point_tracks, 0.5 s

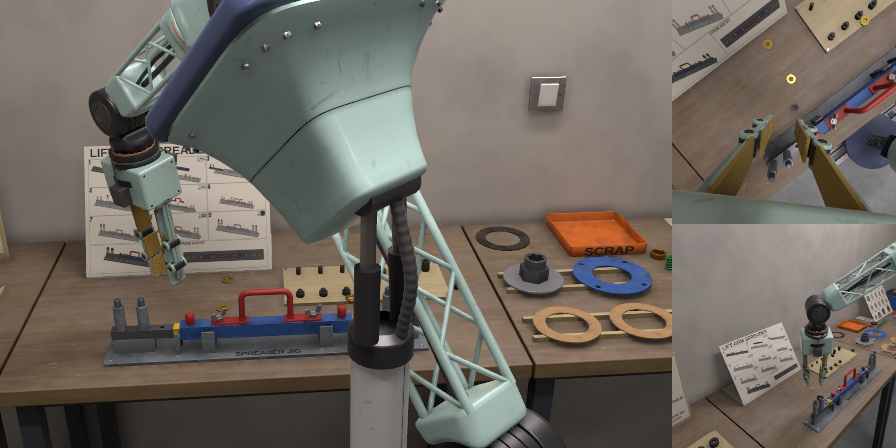R -330 85 1544, 11 85 51, 76 26 -60, 44. Base. Camera 869, 0 -91 -42
0: (150.9, 213.8, 1.483)
1: (154.8, 261.9, 1.564)
2: (175.7, 271.6, 1.525)
base: (0.000, 0.000, 0.000)

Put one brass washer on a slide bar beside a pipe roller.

0: (217.1, 222.7, 1.611)
1: (198.3, 274.0, 1.655)
2: (219.1, 283.8, 1.617)
base: (0.000, 0.000, -0.001)
